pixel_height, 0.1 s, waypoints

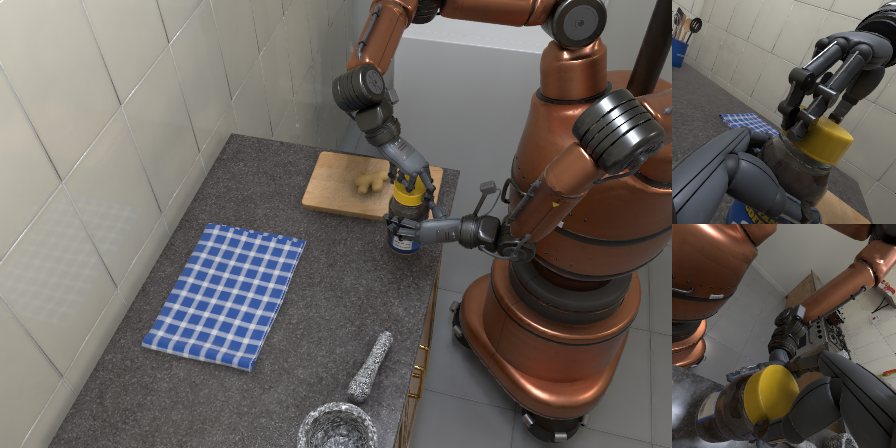R 94 886 854, -1 100 0, 78 1 -62, 61, tips 11 5 104, 20 82 106, 6 76 105, -9 34 51. L 94 949 857, -52 20 83, 85 0 53, 76, tips 11 4 104, 17 -88 105, 3 -81 106, -12 -80 103. Camera 1106, -4 75 65, 100 5 0

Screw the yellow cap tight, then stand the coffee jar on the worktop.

R410186220499542500485t503512500i500499500m500494500r500500500 L408207159500491500484t503474502i500512503m501513499r500505500
